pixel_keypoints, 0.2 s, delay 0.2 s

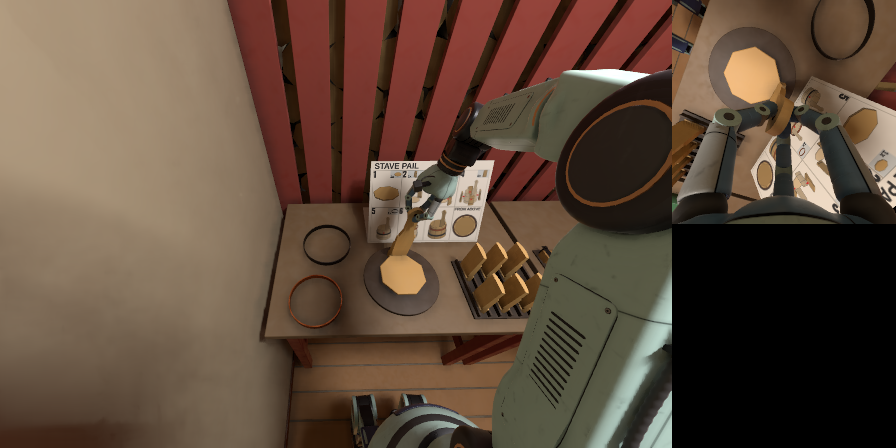R 219 -29 626, -28 67 69, -6 -73 68, 6, tips 0 -17 147, 5 4 145, -9 4 144. Base. Camera 700, 0 -65 -76

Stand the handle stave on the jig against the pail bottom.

R603433499578487504575481495t501514493i495488494m500494498 B500500500
